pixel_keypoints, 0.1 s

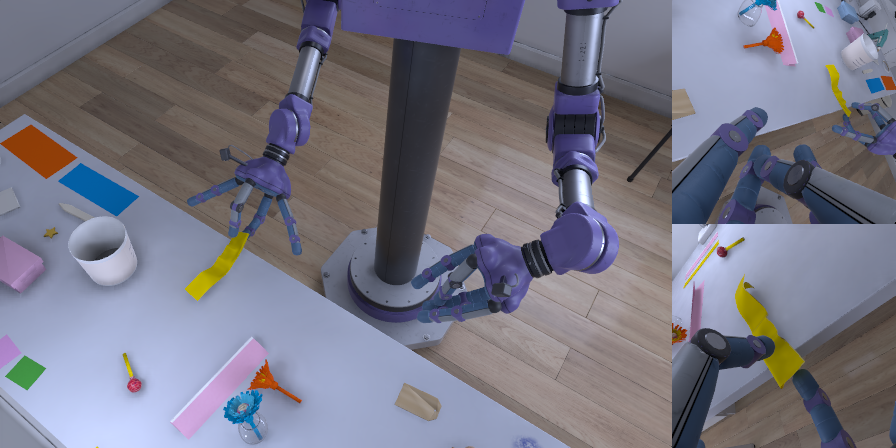R -221 18 1270, -42 90 -7, 25 19 95, 33, tips 0 -26 179, 146 0 158, 0 27 179, -146 0 157. L 163 127 983, -84 36 40, -54 -49 -69, 0, tips 0 -27 161, 32 -5 190, -1 -36 190, -32 -3 190. Camera 1770, -1 -61 -79

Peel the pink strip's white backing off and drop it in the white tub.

R426440500400508504407512496t500506500i500500500m500494500r500500500 L655573500t500498498i501500500m500502500r500499500
